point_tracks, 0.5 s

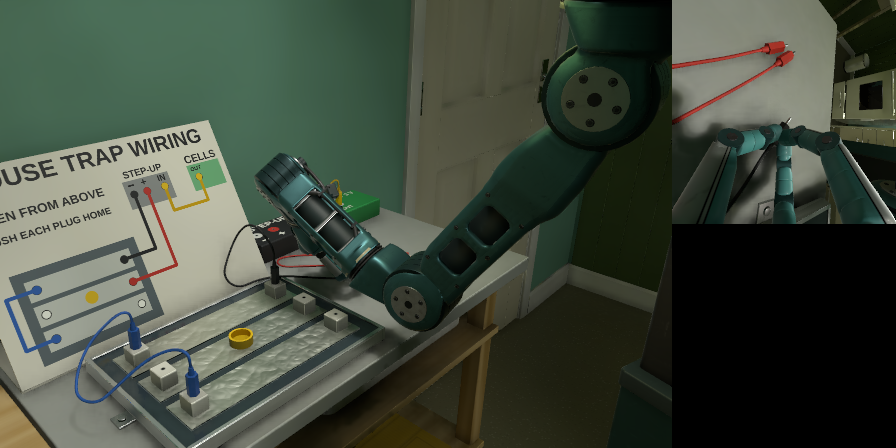R 52 78 1021, 71 62 34, 43 1 -90, 0, tips 0 -11 150, 1 0 146, -10 6 151. Camera 510, 0 -92 -40
0: (315.4, 225.1, 0.980)
1: (362.5, 267.6, 1.030)
2: (367.9, 268.5, 1.012)
3: (0.000, -0.011, 0.150)
4: (0.001, 0.000, 0.146)
5: (-0.010, 0.006, 0.151)

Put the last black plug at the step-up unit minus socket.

0: (315.3, 217.3, 0.974)
1: (362.5, 260.4, 1.024)
2: (368.4, 261.2, 1.005)
3: (0.000, 0.004, 0.142)
4: (-0.009, -0.005, 0.139)
5: (0.008, -0.007, 0.138)
